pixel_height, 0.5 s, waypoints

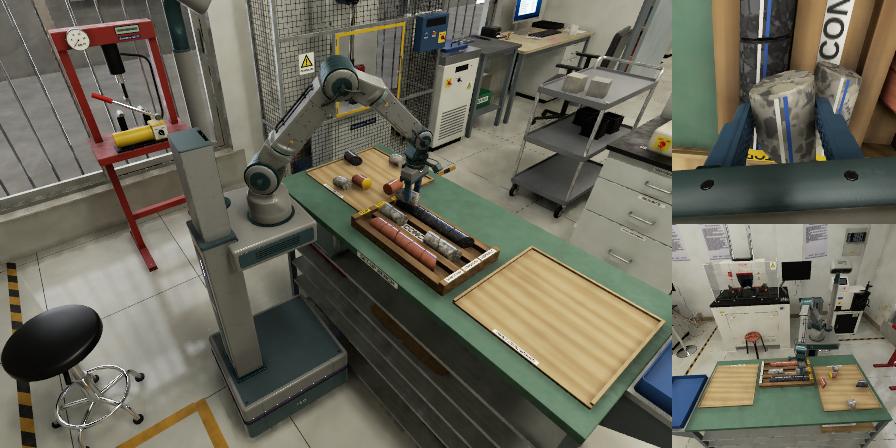R 263 771 1183, 0 100 0, -67 0 -74, 49. Base. Camera 886, -1 60 80, 100 1 0

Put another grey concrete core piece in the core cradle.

R421214116500522499489 B500500500
